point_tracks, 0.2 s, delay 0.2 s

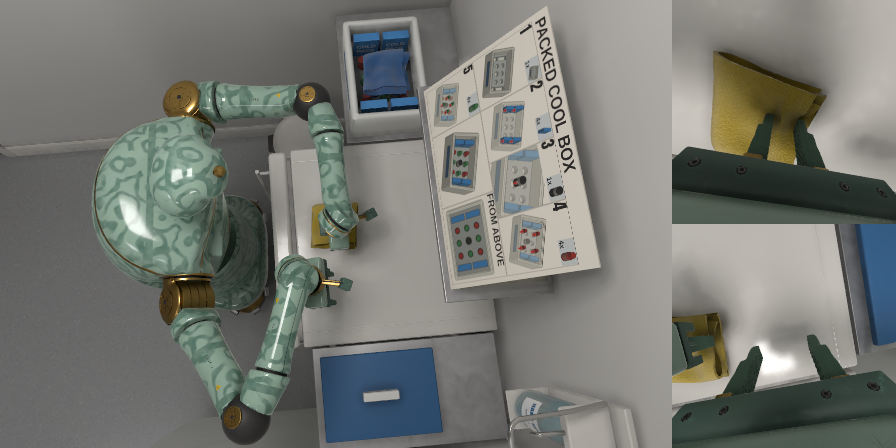R -15 160 1173, 32 25 91, 9 95 -29, 60. L 4 28 1269, -1 20 98, 9 98 -20, 28. Base. Camera 1277, 0 -21 -98
0: (311.2, 280.9, 1.064)
1: (327.6, 271.6, 1.185)
2: (330.5, 303.5, 1.162)
10: (336.9, 224.6, 1.152)
11: (337.2, 242.1, 1.264)
12: (335.6, 224.8, 1.274)
base: (0.000, 0.000, 0.000)

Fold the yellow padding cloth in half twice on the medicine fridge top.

10: (337.0, 223.7, 1.137)
11: (337.3, 242.0, 1.250)
12: (335.6, 223.3, 1.260)
